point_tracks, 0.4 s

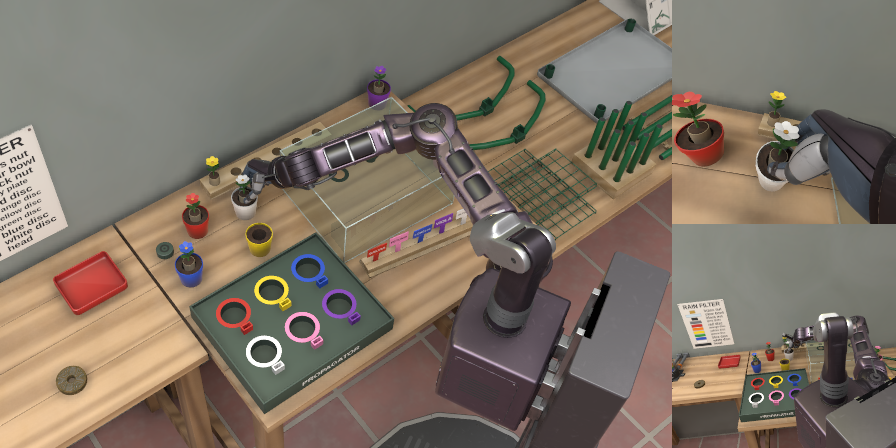R -191 -64 1850, -46 68 58, -38 -74 56, 8, tips 13 26 105, 13 55 105, 5 37 58, -9 35 51, -18 34 47. Base. Camera 1511, 3 -60 -80
0: (268.1, 151.9, 1.781)
1: (246.9, 197.6, 1.842)
2: (242.6, 188.3, 1.858)
3: (0.013, 0.026, 0.105)
4: (0.013, 0.055, 0.105)
5: (0.005, 0.037, 0.058)
6: (-0.009, 0.035, 0.051)
7: (-0.018, 0.034, 0.047)
base: (0.000, 0.000, 0.000)

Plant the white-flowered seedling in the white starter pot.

0: (268.1, 151.9, 1.780)
1: (247.4, 198.8, 1.840)
2: (242.1, 187.1, 1.860)
3: (0.013, 0.020, 0.105)
4: (0.013, 0.061, 0.106)
5: (0.005, 0.037, 0.059)
7: (-0.018, 0.034, 0.046)
